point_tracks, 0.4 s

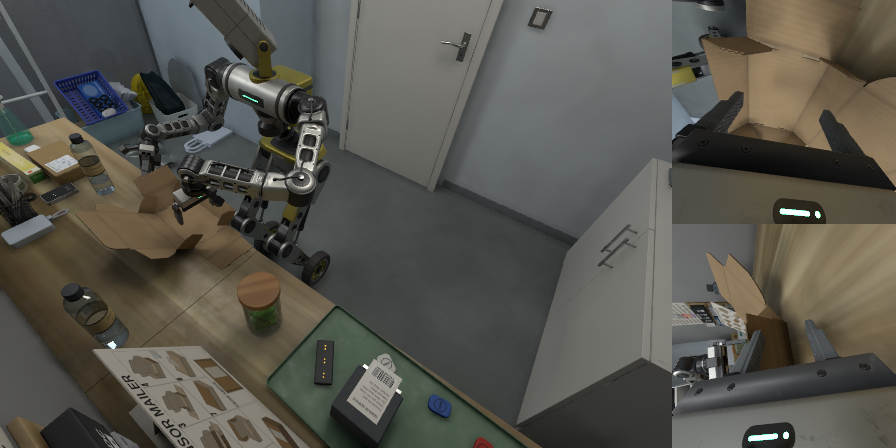R -695 -157 1190, 11 92 -37, -42 38 82, 57. L -444 -42 1043, -29 50 81, -63 54 -56, 107. Base. Camera 1602, 7 -69 -72
0: (147.2, 152.0, 1.235)
1: (143.2, 174.5, 1.159)
2: (144.4, 184.8, 1.222)
10: (193.3, 187.6, 0.945)
11: (177.9, 220.6, 1.008)
12: (212.2, 199.9, 1.078)
base: (0.000, 0.000, 0.000)

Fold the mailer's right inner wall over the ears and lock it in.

0: (147.4, 152.1, 1.236)
1: (143.3, 174.5, 1.159)
2: (144.6, 184.9, 1.223)
10: (196.5, 195.7, 0.929)
11: (186.3, 233.4, 0.990)
12: (220.3, 209.1, 1.060)
